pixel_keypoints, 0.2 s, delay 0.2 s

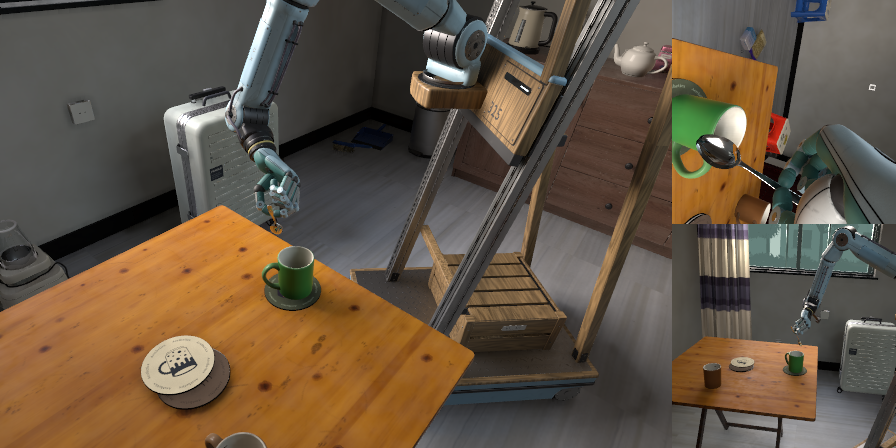R -130 -14 892, -23 92 -30, 97 22 -8, 0, tips 18 37 107, 19 52 107, 7 43 70, -10 41 62, -21 40 56. Camera 1338, 6 -82 -58

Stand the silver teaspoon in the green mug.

R479433484448496459460501451t501504498i501497498m500500500r500500500l501500500
